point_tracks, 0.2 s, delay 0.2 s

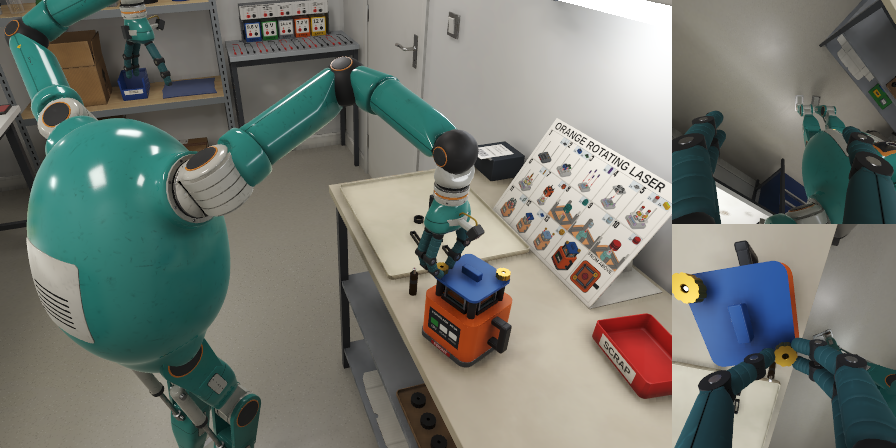R 202 77 935, 3 83 55, -86 30 -41, 17, tips 0 -17 145, 12 16 146, -12 16 146. L -497 -394 1314, 3 83 55, 82 29 -49, 126, tips 0 75 145, 12 -74 147, -12 -74 147. Base. Camera 772, -3 -83 -55
0: (447.8, 210.1, 0.869)
1: (449.1, 260.7, 0.943)
2: (434.2, 267.2, 0.928)
3: (0.000, -0.017, 0.145)
4: (0.012, 0.016, 0.146)
5: (-0.012, 0.016, 0.146)
10: (136.8, 27.3, 1.248)
11: (166.2, 78.9, 1.278)
12: (131.4, 70.9, 1.350)
13: (0.000, 0.075, 0.145)
14: (0.012, -0.074, 0.147)
15: (-0.012, -0.074, 0.147)
base: (0.000, 0.000, 0.000)

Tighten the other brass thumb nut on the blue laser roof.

0: (448.1, 210.6, 0.867)
1: (447.6, 265.6, 0.930)
2: (436.3, 263.4, 0.936)
3: (0.000, -0.007, 0.141)
4: (0.012, 0.010, 0.144)
5: (-0.012, 0.010, 0.144)
10: (136.7, 27.4, 1.248)
11: (166.1, 78.9, 1.278)
12: (131.3, 70.9, 1.350)
